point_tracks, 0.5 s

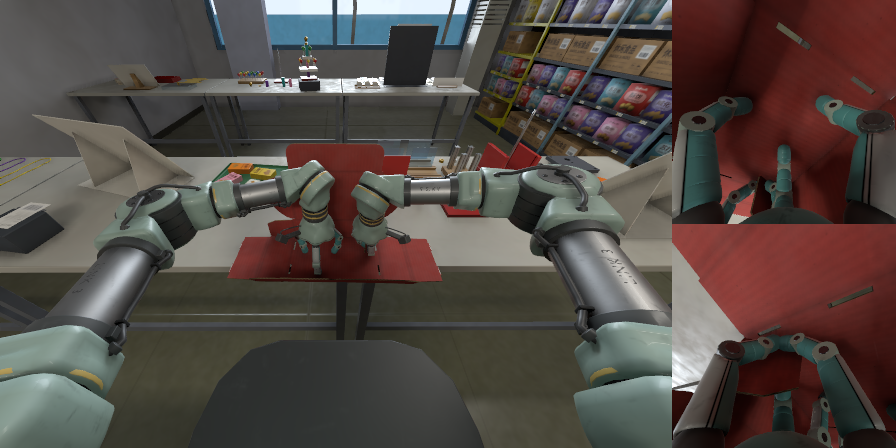R 95 67 660, 7 55 83, -86 45 -23, 1, tips 0 -12 145, 5 -2 143, -8 2 143. L -47 90 630, 1 74 67, -86 -34 39, 79, tips 0 48 146, 40 -25 146, -41 -23 146. Base. Head 0 42. Camera 508, 0 -74 -67
0: (369.6, 223.2, 0.560)
1: (370.3, 243.9, 0.662)
2: (364.3, 247.4, 0.657)
3: (0.000, -0.012, 0.145)
4: (0.005, -0.002, 0.143)
5: (-0.008, 0.002, 0.143)
10: (315.3, 223.5, 0.550)
11: (304.0, 248.3, 0.649)
12: (333.2, 262.3, 0.611)
13: (0.000, 0.048, 0.146)
14: (0.040, -0.025, 0.146)
15: (-0.041, -0.023, 0.146)
base: (0.000, 0.000, 0.000)
head: (0.000, 0.742)

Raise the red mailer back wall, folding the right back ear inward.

0: (382.2, 233.3, 0.564)
1: (369.9, 248.0, 0.673)
2: (364.6, 250.8, 0.665)
3: (0.000, -0.005, 0.143)
4: (-0.003, -0.002, 0.140)
5: (-0.002, 0.001, 0.142)
10: (315.5, 228.7, 0.564)
11: (303.3, 252.4, 0.663)
12: (333.4, 266.8, 0.623)
13: (0.000, 0.047, 0.147)
14: (0.038, -0.023, 0.148)
15: (-0.051, -0.024, 0.147)
